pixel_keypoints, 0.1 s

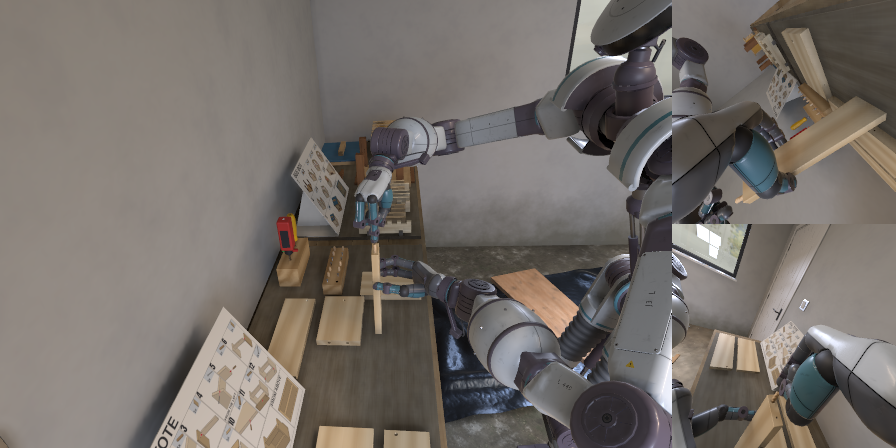R 91 28 1060, 0 98 17, -57 14 -81, 0, tips 30 54 100, 26 60 154, 8 55 93. L 118 144 1145, -99 0 14, -12 47 -88, 48, tips 20 -22 153, 28 -91 155, 5 -91 154. Base. Camera 1704, -9 -87 -49

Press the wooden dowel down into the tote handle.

R536442504t500500500i500500501m500500500 L589583501543590507544573496t505458487i501527493m501515495 B500500500
